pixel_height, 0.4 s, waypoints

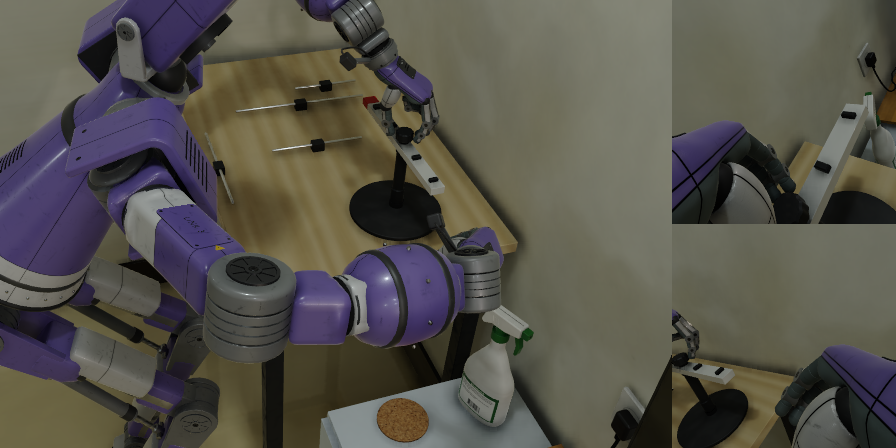R 201 804 899, -42 67 61, 83 0 56, 39, tips 15 20 125, 21 74 126, 4 74 125, -12 75 122. L 165 810 1224, -1 100 0, -98 -1 22, 35, tips 15 -22 125, 24 -71 126, 6 -71 125, -10 -40 66. Base. Camera 997, 3 65 76, 100 -5 0

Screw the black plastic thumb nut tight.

R443249193500500500501t500500500i499500500m500500500r500500500 L405130187500403499501t500500500i500500500m500500500r500500500 B500500500
